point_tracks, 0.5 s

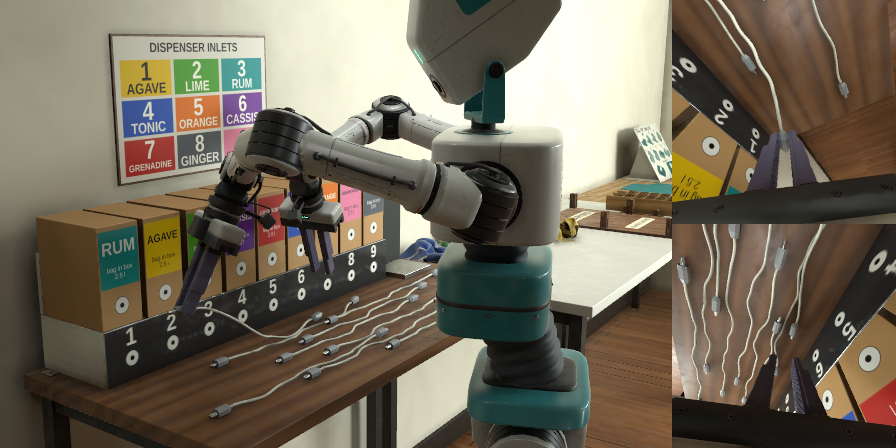R -31 93 1833, 16 80 57, -90 -12 41, 24. L -268 146 1483, -38 93 0, 52 21 -83, 16. Base. Camera 1451, -1 -98 -21
0: (311.7, 221.5, 1.764)
1: (330.1, 266.6, 1.824)
2: (312.3, 263.8, 1.842)
10: (210.3, 242.4, 1.482)
11: (188.8, 307.6, 1.468)
12: (181.5, 301.7, 1.498)
base: (0.000, 0.000, 0.000)

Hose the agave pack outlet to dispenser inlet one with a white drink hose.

0: (307.5, 245.9, 1.782)
1: (326.9, 290.1, 1.840)
2: (309.8, 286.8, 1.860)
10: (210.2, 242.5, 1.482)
11: (187.1, 306.3, 1.475)
12: (183.0, 303.0, 1.491)
